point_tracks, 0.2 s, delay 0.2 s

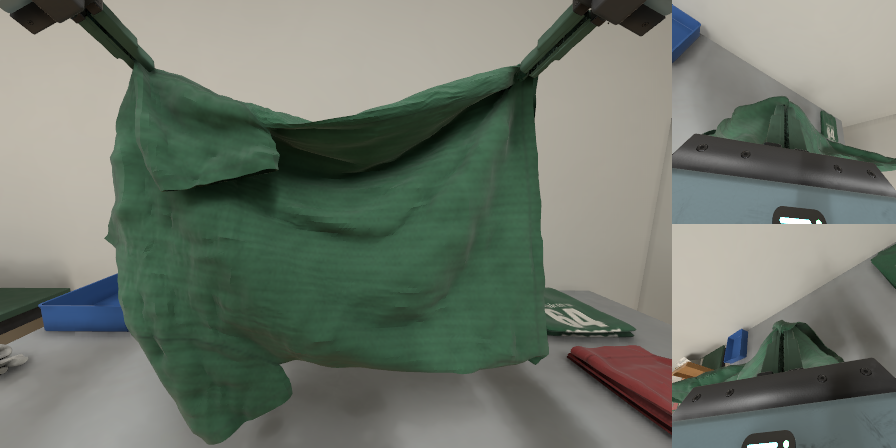R 271 -219 352, -23 34 91, 91 42 7, 4. L -265 -220 350, 22 34 91, 91 -42 -7, 3. Base. Head 0 9. Camera 463, 0 -99 -15
0: (653.4, -54.6, 0.243)
1: (527.0, 57.8, 0.351)
2: (541.8, 65.8, 0.353)
10: (20.3, -57.7, 0.240)
11: (146.0, 56.5, 0.349)
12: (131.7, 64.2, 0.351)
base: (0.000, 0.000, 0.000)
head: (0.001, 0.149)

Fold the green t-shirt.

0: (647.4, -50.2, 0.246)
1: (523.6, 59.5, 0.355)
2: (539.7, 68.2, 0.357)
10: (23.5, -52.6, 0.244)
11: (146.2, 59.4, 0.353)
12: (133.6, 66.2, 0.354)
base: (0.002, 0.001, 0.000)
